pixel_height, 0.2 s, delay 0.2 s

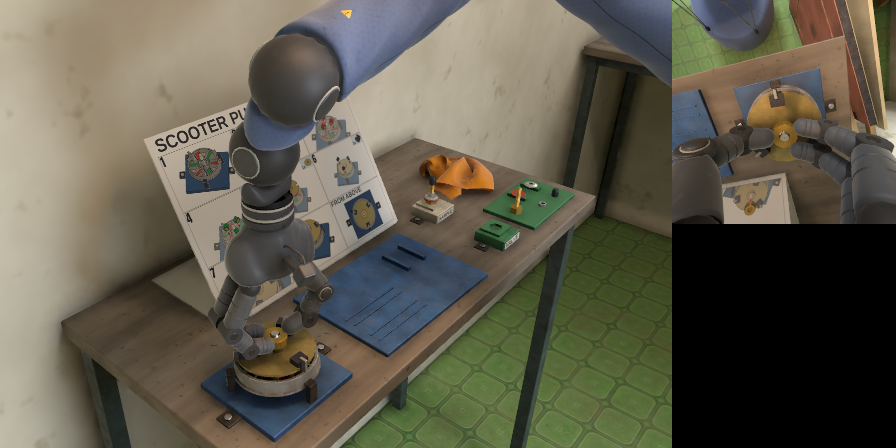R -75 564 659, 0 100 0, -84 0 -54, 19, tips 0 -23 159, 15 20 160, -15 19 160. Base. Camera 642, 0 51 86, 100 -1 0

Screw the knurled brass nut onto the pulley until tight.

R276339075501511500485t500514492i500485493m500487493 B500500500
